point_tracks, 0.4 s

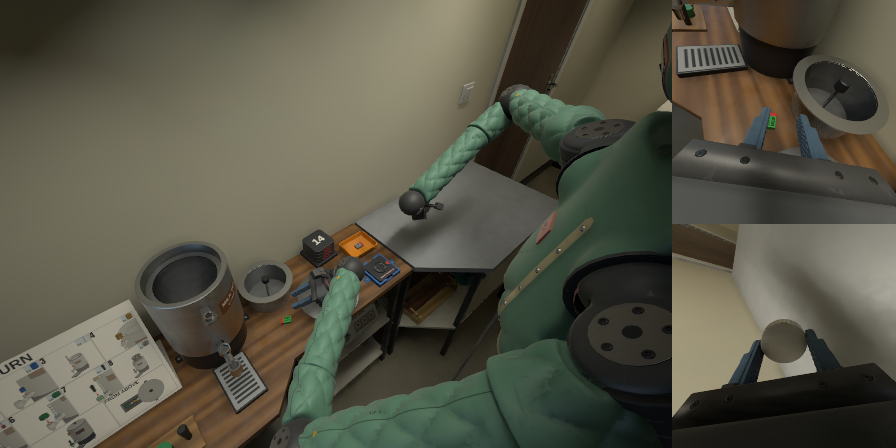R 351 -71 1322, 42 1 91, 11 99 -6, 58. L -129 243 1044, -84 48 26, -16 -66 73, 38. Camera 970, 0 -74 -67
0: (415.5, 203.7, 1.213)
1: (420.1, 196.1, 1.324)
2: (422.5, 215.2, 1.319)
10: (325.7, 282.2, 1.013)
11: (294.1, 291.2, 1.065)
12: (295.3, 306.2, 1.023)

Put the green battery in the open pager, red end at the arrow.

0: (415.5, 203.7, 1.213)
1: (420.2, 197.3, 1.324)
2: (422.4, 213.9, 1.320)
10: (319.0, 292.0, 1.023)
11: (287.7, 302.2, 1.071)
12: (289.8, 317.3, 1.029)
